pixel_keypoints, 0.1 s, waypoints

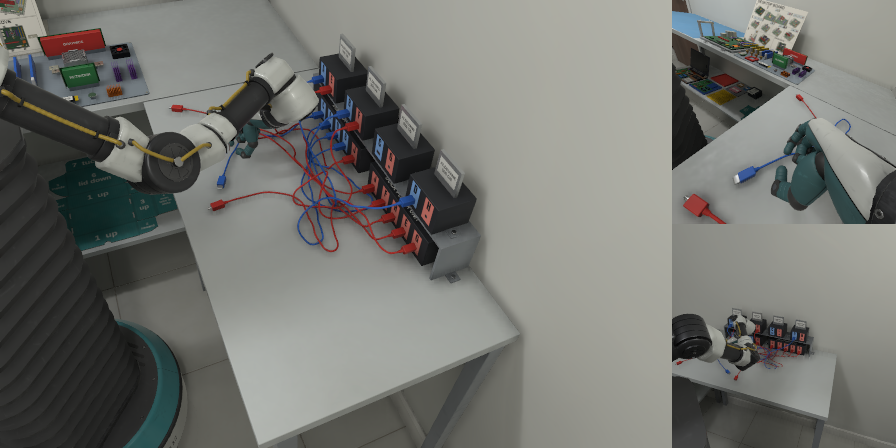R -229 -165 1154, -39 75 53, -60 -64 47, 9, tips 17 30 107, 18 64 108, 6 43 74, -10 40 66, -21 39 59. Base. Camera 825, 6 -66 -75

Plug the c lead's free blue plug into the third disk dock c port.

R409325512401403506390392505t500500500i500501500m500500500r500500500l501500500 B500500500
